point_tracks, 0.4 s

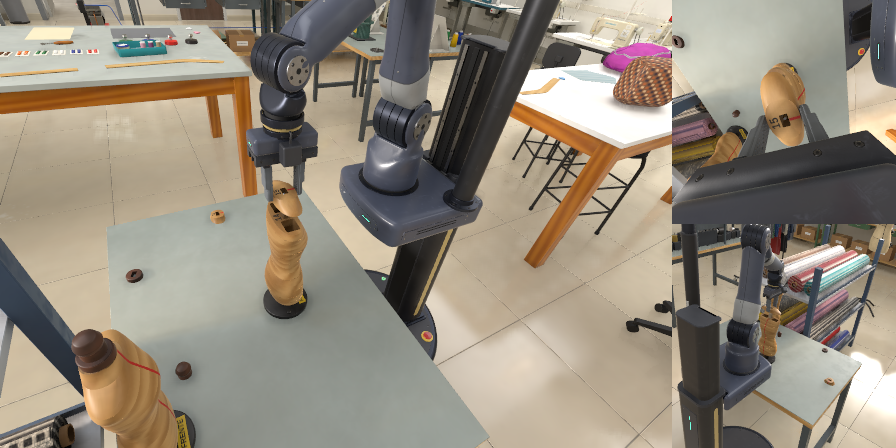R -99 -63 631, -9 76 65, 88 -25 41, 46. Base. Camera 1448, 9 -76 -65
0: (281.7, 129.6, 0.553)
1: (265.5, 193.1, 0.617)
2: (298.7, 185.8, 0.644)
base: (0.000, 0.000, 0.000)

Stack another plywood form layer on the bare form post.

0: (281.8, 134.8, 0.559)
1: (266.7, 197.0, 0.624)
2: (297.8, 190.0, 0.650)
